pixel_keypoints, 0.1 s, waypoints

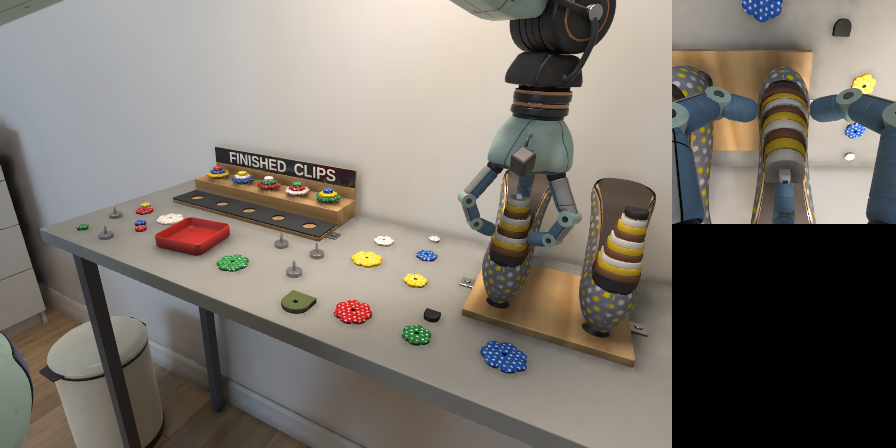R 227 13 523, -3 92 40, -52 -35 78, 47, tips 0 -31 132, 27 15 133, -27 16 133. Base. Camera 1136, 2 -92 -40

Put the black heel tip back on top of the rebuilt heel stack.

R696363492700519488652489496t500499500i501500500m500500500 B500500500
